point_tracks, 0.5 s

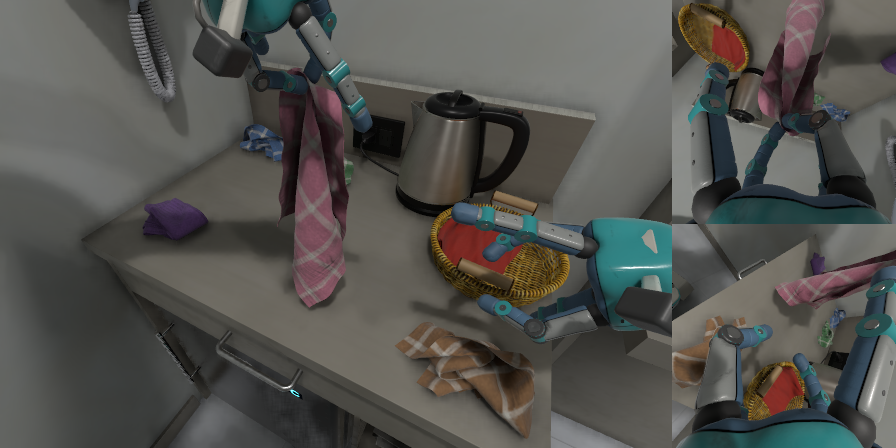R 149 50 301, -70 16 69, 33 -79 51, 37, tips 0 -26 123, 95 0 109, 0 24 122, -94 0 111. L -28 -134 294, 25 35 90, -72 69 -6, 0, tips 0 7 120, 76 0 122, 0 -6 119, -75 0 121. Base. Head 13 41. Camera 532, 0 -75 -66
0: (677.0, 268.0, 0.218)
1: (490.8, 303.3, 0.287)
2: (495.2, 250.5, 0.316)
3: (0.000, -0.026, 0.123)
4: (0.095, 0.000, 0.109)
5: (0.000, 0.024, 0.122)
6: (-0.094, 0.000, 0.111)
10: (235.0, -79.1, 0.186)
11: (296.6, 84.6, 0.293)
12: (312.4, 70.3, 0.295)
13: (0.000, 0.007, 0.120)
14: (0.076, 0.000, 0.122)
15: (0.000, -0.006, 0.119)
16: (-0.075, 0.000, 0.121)
base: (0.000, 0.000, 0.000)
head: (0.218, 0.721)

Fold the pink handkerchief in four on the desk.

0: (621.3, 294.9, 0.243)
1: (451.2, 299.0, 0.299)
2: (466.1, 251.6, 0.333)
3: (0.000, -0.027, 0.123)
4: (0.096, 0.000, 0.108)
5: (0.000, 0.027, 0.123)
6: (-0.097, 0.000, 0.108)
10: (222.2, -93.8, 0.181)
11: (294.7, 76.7, 0.288)
12: (312.8, 63.5, 0.287)
13: (0.000, -0.003, 0.114)
15: (0.000, 0.010, 0.109)
head: (0.221, 0.722)
